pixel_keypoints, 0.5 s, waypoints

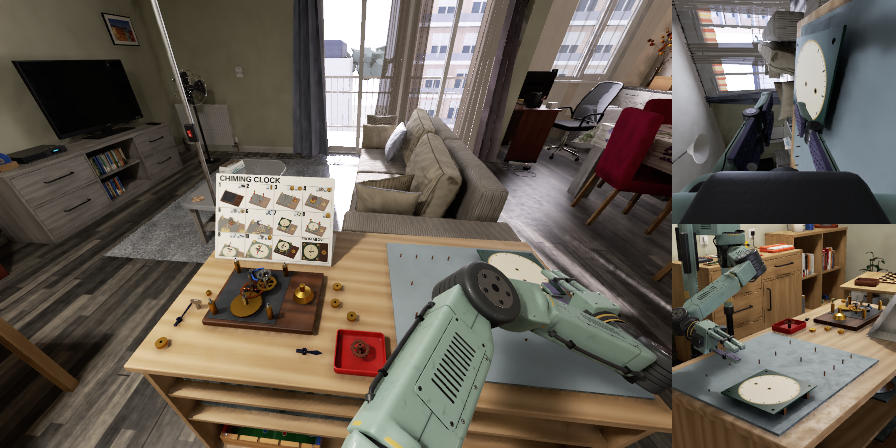R 575 154 664, 10 -38 92, -2 92 38, 28. Base. Camera 606, 0 -83 -56

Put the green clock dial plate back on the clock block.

R736653562705594553700615551 B500500500
